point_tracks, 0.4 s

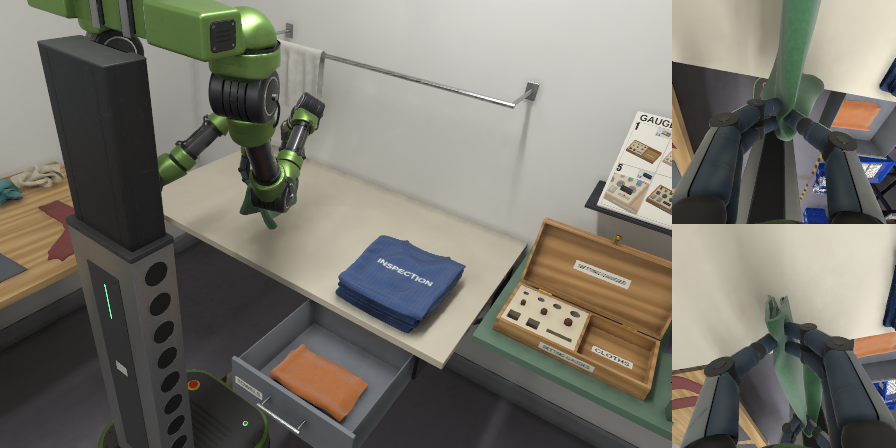R -151 -201 1740, -8 84 54, 74 41 -53, 4, tips 0 -14 144, 12 7 146, -12 7 146. L -256 -130 1611, -8 85 53, 87 32 -39, 2, tips 0 8 144, 12 -11 146, -12 -11 146. Base. Camera 1854, 8 -84 -53
0: (291.7, 130.9, 1.675)
1: (288.1, 162.6, 1.746)
2: (293.0, 165.1, 1.734)
3: (0.000, -0.014, 0.144)
4: (0.012, 0.007, 0.146)
5: (-0.012, 0.007, 0.146)
10: (253.7, 146.4, 1.548)
11: (256.6, 182.6, 1.607)
12: (251.1, 180.6, 1.615)
13: (0.000, 0.008, 0.144)
14: (0.012, -0.011, 0.146)
15: (-0.012, -0.011, 0.146)
base: (0.000, 0.000, 0.000)

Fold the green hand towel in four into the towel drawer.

0: (291.7, 130.9, 1.675)
1: (288.5, 162.8, 1.745)
2: (292.6, 164.9, 1.735)
3: (0.000, 0.002, 0.138)
4: (0.012, -0.007, 0.140)
5: (-0.012, -0.006, 0.140)
10: (253.7, 146.4, 1.548)
11: (256.4, 182.6, 1.607)
12: (251.2, 180.7, 1.615)
13: (0.000, -0.007, 0.137)
14: (0.012, 0.003, 0.140)
15: (-0.012, 0.004, 0.140)
base: (0.002, 0.003, -0.041)
